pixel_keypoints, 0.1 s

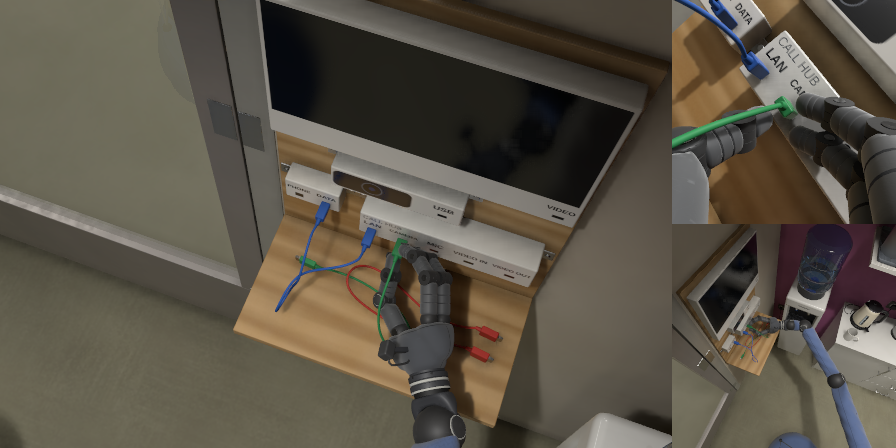R 106 58 1348, -17 -93 32, 66 -35 -67, 16, tips 0 -21 177, 15 19 178, -15 15 176. Base. Camera 1398, 1 -43 -90

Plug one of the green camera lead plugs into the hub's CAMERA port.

R584667500559561501578549498t500500500i500499500m500513504 B500500500
